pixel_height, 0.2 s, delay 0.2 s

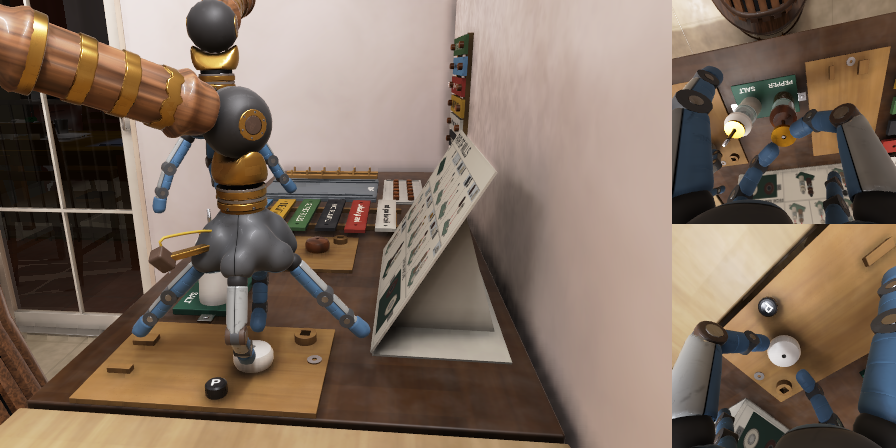R -114 343 593, 1 100 0, 2 0 100, 60, tips 0 -40 171, 146 0 157, 0 39 171, -143 0 160. L -198 219 877, 0 100 0, -48 0 88, 28, tips 0 24 162, 116 0 177, 0 -23 162, -124 0 174. Base. Camera 390, 0 30 95, 100 1 0

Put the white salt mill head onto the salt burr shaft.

R254356019500500500499t500501499i500500500m500500500r496500496 L227216132500500500485t500496498i500500500m500506497r495500496 B500500500
